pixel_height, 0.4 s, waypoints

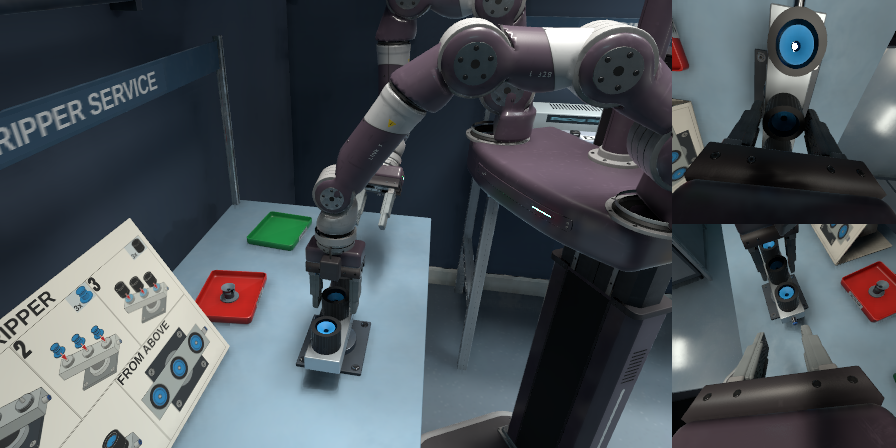R 72 468 853, -26 67 -70, -94 0 35, 47. L 1 532 665, 0 100 0, 97 0 -24, 59. Base. Camera 638, 0 49 87, 100 0 0

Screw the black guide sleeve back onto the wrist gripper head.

R368220169500500499500 L335300106500398500460 B500500500
